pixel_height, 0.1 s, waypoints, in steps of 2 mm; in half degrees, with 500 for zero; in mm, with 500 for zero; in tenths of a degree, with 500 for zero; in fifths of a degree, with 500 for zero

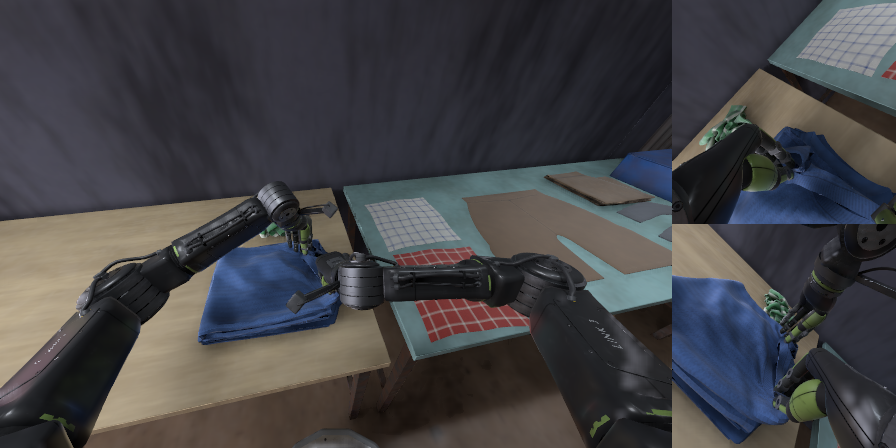R -20 472 323, -3 99 14, -37 -14 92, 0, tips 14 36 125, 21 50 126, 1 50 127, -12 47 121, -28 49 110. L -86 466 440, 3 98 -18, -7 -17 -98, 0, tips 15 -42 125, 23 -53 126, 3 -52 126, -13 -47 122, -28 -49 110. Base. Head 0 40. Camera 1370, 0 65 76, 100 0 0

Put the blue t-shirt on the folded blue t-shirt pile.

R327285450500500499500t505537482i498479490m504487493r500500500l500501500 L306245456500500500500t505463481i495521490m502511494r500500500l500500500 B500500500 E500500
